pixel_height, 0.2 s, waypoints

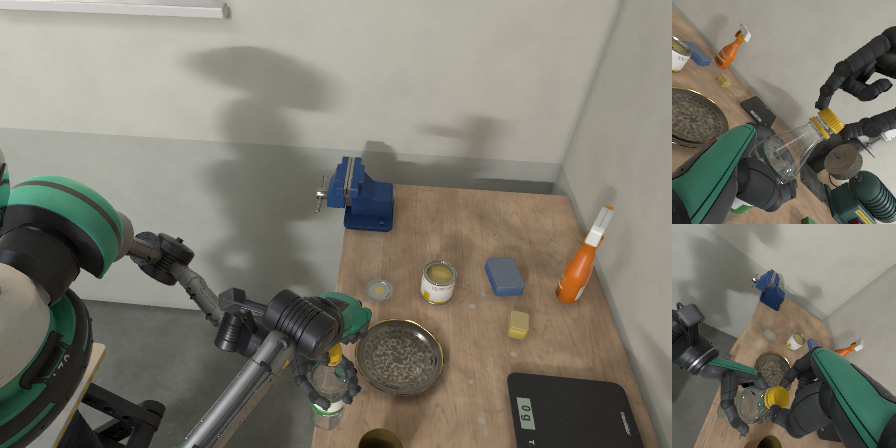R -9 629 422, 3 100 0, 38 -1 93, 13, tips 15 27 124, 15 66 125, 7 44 66, -10 40 58, -21 40 53. L -4 732 396, 44 8 -90, -90 -3 -44, 27, tips 16 -31 123, 21 -78 124, 4 -68 124, -12 -74 120, -28 -101 104. Camera 888, 0 67 74, 100 0 0

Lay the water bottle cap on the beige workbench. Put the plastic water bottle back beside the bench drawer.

R329345261501495500487t504531488i506468486m500500497r500501498l500501498 L332396157500501501486t504476492i500512499m500502499r500503499l500501501
